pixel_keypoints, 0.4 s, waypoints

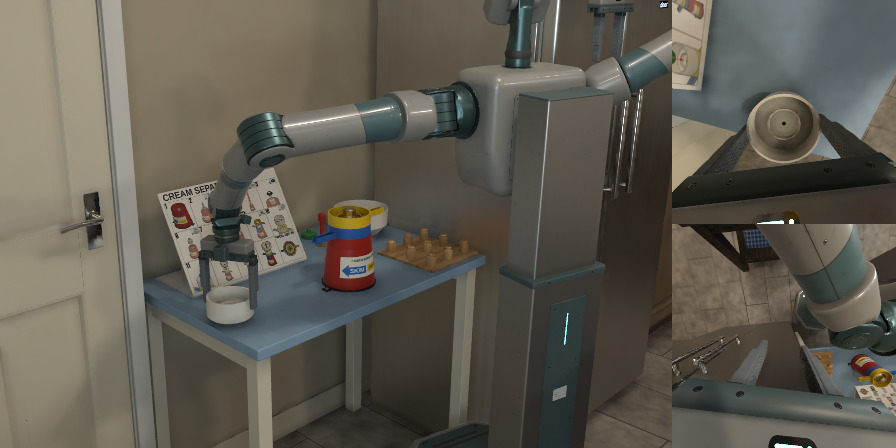R 742 -461 2225, 0 95 31, -86 16 -48, 60. L -271 196 2074, 1 95 31, 94 10 -32, 120. Base. Camera 883, 0 -95 -32

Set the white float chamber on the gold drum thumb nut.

R771182500777248500756250500 L427463513452533513406525512 B500500500
